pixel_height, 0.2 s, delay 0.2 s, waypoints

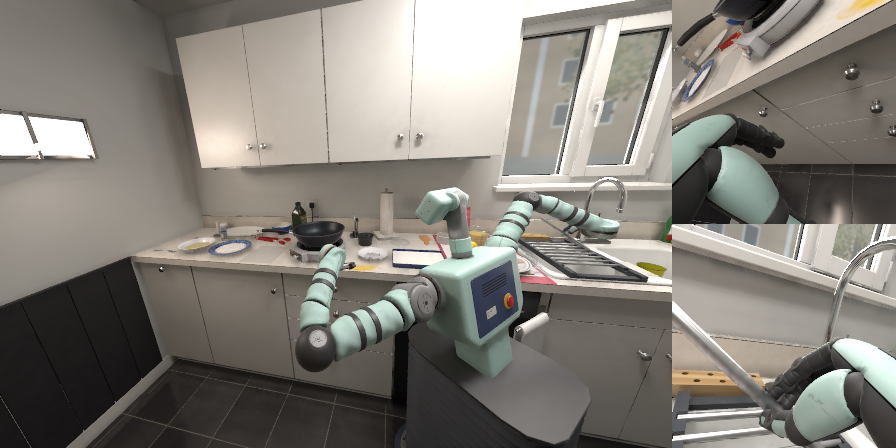R 1086 398 1050, -13 71 69, 74 -40 55, 7, tips 13 30 104, 19 50 105, 4 51 105. L -65 485 773, 0 100 0, 51 0 -86, 81, tips 13 10 103, 18 -89 104, 3 -89 105. Base. Camera 527, -1 28 96, 100 5 0

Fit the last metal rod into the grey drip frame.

R586247090456465468493t501515495i498491497m500496498 L324290041500500500500
